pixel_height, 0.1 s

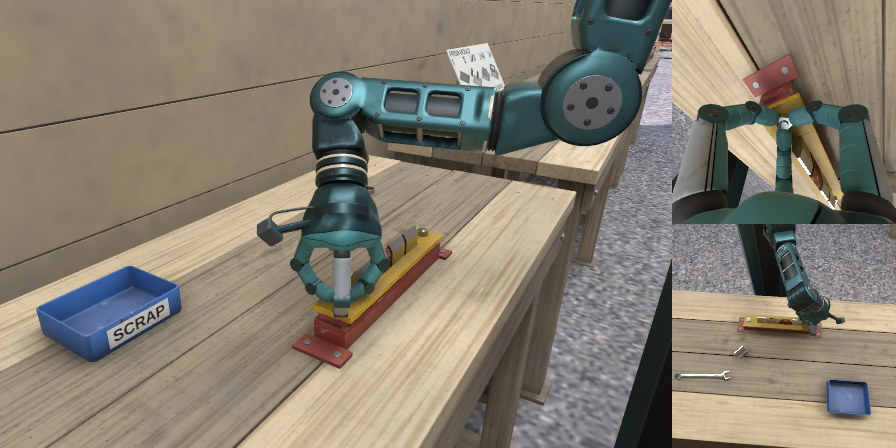R 8 342 537, 0 100 0, -2 0 100, 14, tips 0 -15 136, 13 8 136, -14 8 136. Base. Camera 389, 0 40 92, 100 -1 0

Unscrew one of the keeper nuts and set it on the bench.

R339304047500517500503t500499500i502501500m498501500 B500500500
